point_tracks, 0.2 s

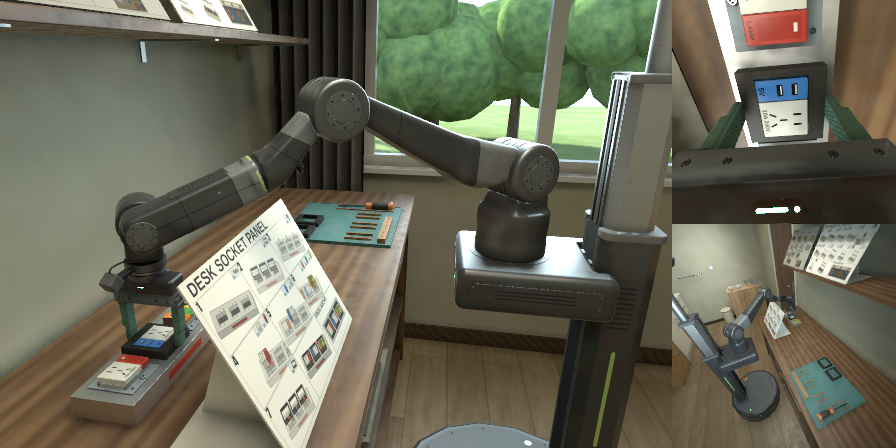R -327 201 908, 0 95 33, -98 -7 19, 85. Base. Camera 541, 0 -95 -32
0: (146.5, 273.4, 0.869)
1: (181.2, 337.0, 0.898)
2: (128.6, 330.6, 0.918)
base: (0.000, 0.000, 0.000)

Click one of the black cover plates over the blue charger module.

0: (147.3, 277.4, 0.872)
1: (179.5, 340.2, 0.902)
2: (132.1, 334.4, 0.920)
